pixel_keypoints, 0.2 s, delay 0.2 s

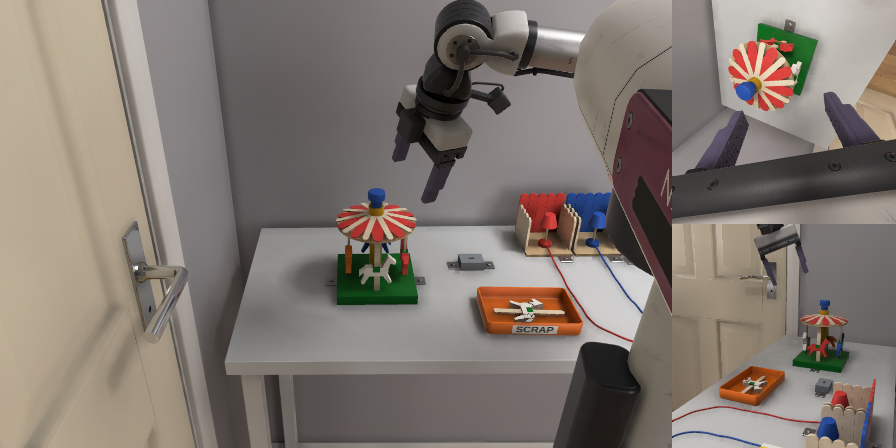R 116 -75 814, -15 66 73, 40 72 -57, 81. Camera 1383, -2 -88 -48

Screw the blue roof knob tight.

done
